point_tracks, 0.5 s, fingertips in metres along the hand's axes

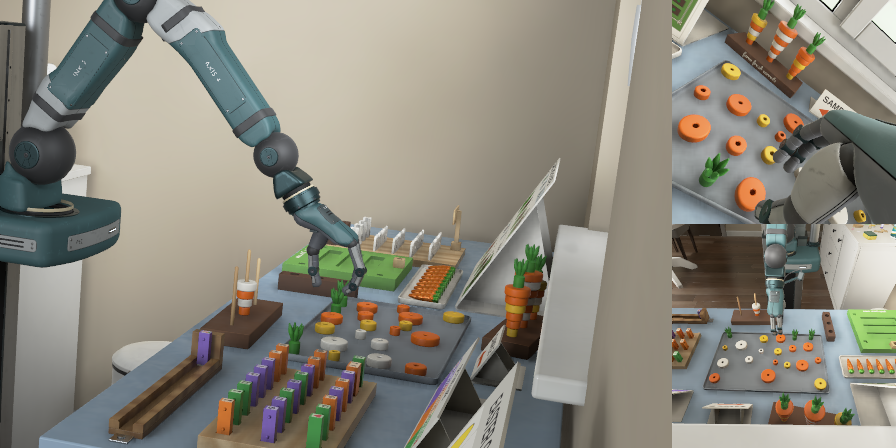R -5 99 1901, -7 96 26, 92 16 -35, 42, tips 15 18 124, 24 75 125, 7 75 125. Base. Camera 515, 10 -98 -18
0: (337.1, 213.2, 1.870)
1: (315.2, 278.2, 1.912)
2: (348.8, 284.9, 1.890)
3 thumb: (0.015, 0.018, 0.124)
4 index: (0.024, 0.075, 0.125)
5 middle: (0.007, 0.075, 0.125)
base: (0.000, 0.000, 0.000)

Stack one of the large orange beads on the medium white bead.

0: (338.0, 218.8, 1.875)
1: (316.4, 283.4, 1.917)
2: (350.0, 290.1, 1.895)
